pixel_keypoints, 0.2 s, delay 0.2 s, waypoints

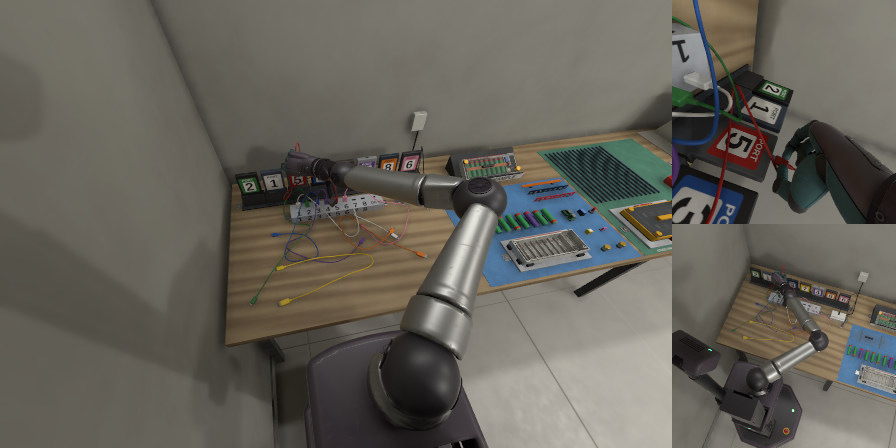R -139 -214 909, -24 -52 82, -97 14 -20, 2, tips 18 34 107, 18 57 108, 7 45 62, -10 43 55, -22 42 50. Base. Camera 762, 0 -61 -79

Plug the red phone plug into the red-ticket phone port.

R463423501460404499456405502t503515492i503486491m500501500r500500500l501500500 B499500500
